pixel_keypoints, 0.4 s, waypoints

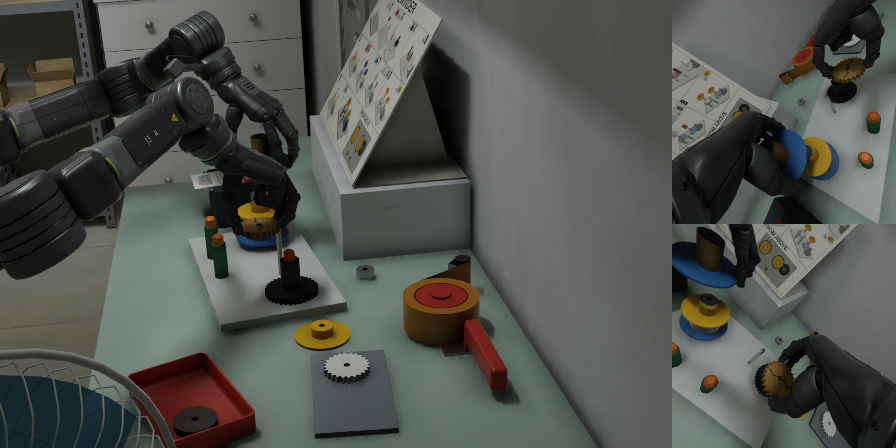R -113 -3 1390, 5 92 40, 90 -21 38, 50, tips 15 14 124, 24 78 125, 6 79 126, -10 42 56, -22 41 52. L -131 -108 1566, 4 92 40, -91 -13 40, 81, tips 14 -2 125, 21 -97 127, 4 -100 125, -13 -97 122, -27 -96 107. Base. Camera 1537, -4 -92 -40

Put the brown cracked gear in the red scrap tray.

R368479407356603418397599402t500514498i499492499m500492498r500500500l501500500 L415298499399399498444406501t500473499i500512502m501511500r501504500l500500500 B500500500
